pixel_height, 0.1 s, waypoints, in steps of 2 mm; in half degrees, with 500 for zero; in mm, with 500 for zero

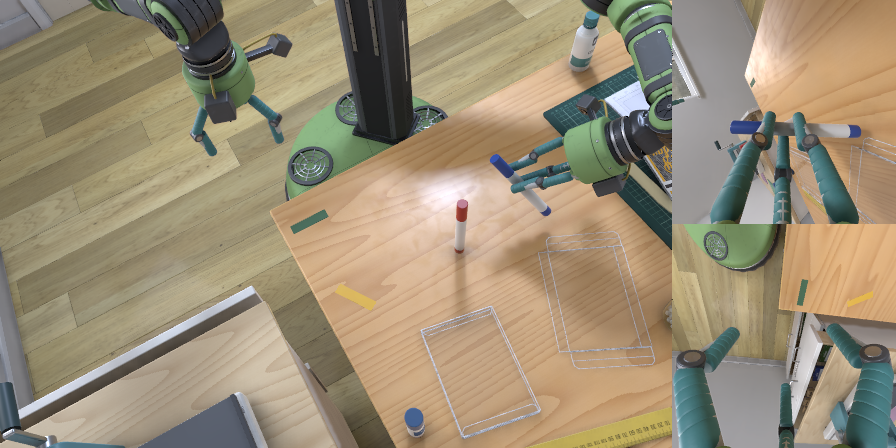R -240 661 537, 0 100 0, 92 0 -40, 102. L 163 787 496, -78 61 10, 61 73 30, 24. Camera 1636, -14 87 48, 99 16 0

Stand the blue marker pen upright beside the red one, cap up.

R245131487 L522176430509491532495
